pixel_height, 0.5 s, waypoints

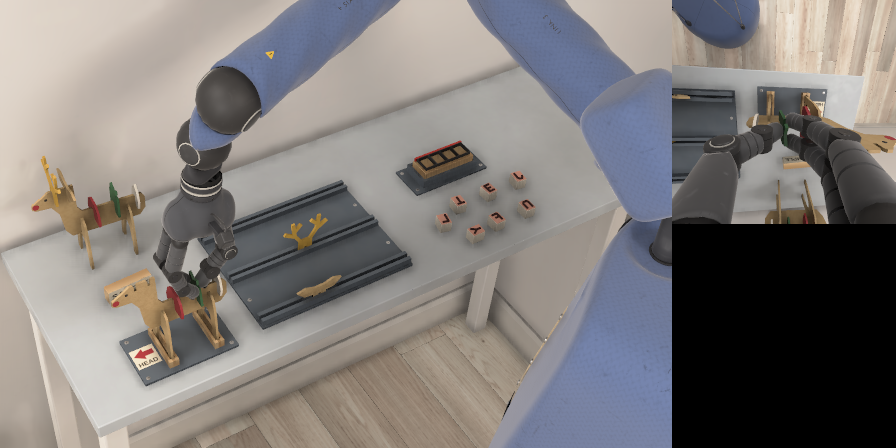R -150 1283 1170, -8 99 -7, -85 -10 -51, 0, tips 0 -12 176, 15 11 178, -15 11 178. Camera 1416, 4 70 71, 100 -5 0

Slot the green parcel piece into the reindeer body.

R194278132500500500516t500490501i500507499m500506499
